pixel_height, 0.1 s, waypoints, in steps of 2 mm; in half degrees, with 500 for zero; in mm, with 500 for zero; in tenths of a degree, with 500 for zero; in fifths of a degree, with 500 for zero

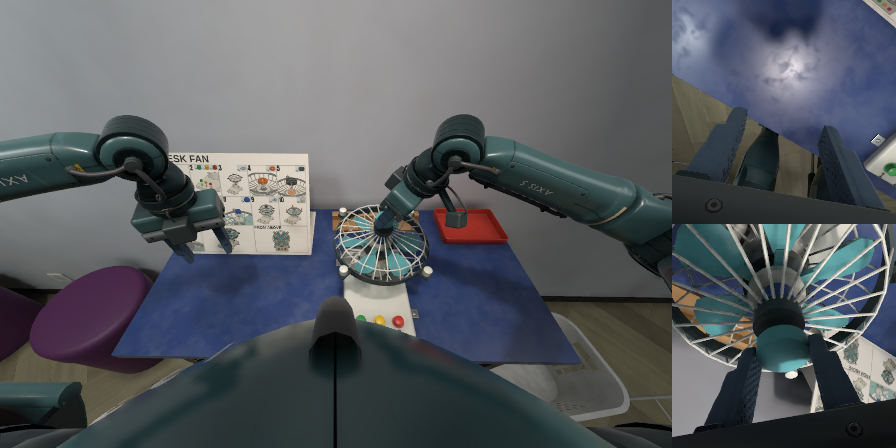R 108 350 336, -28 93 24, -66 0 -75, 39. L -241 348 245, 0 100 -1, 94 1 33, 57. Base. Head 0 48. Camera 1388, 0 74 67, 100 0 0

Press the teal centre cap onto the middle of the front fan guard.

R385218516500499501491 L207250520500499500500 B499500500 E497499
